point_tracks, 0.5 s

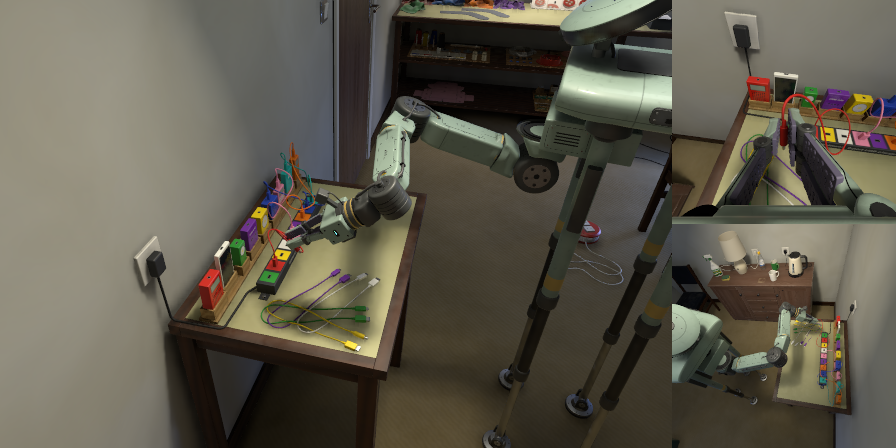R -91 36 1121, -81 36 46, 15 -63 76, 10. Base. Camera 872, 0 -81 -58
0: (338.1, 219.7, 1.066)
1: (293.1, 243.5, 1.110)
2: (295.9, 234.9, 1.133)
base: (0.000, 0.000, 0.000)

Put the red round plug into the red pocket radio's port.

0: (297.3, 242.8, 1.028)
1: (243.3, 247.9, 1.057)
2: (246.7, 242.0, 1.073)
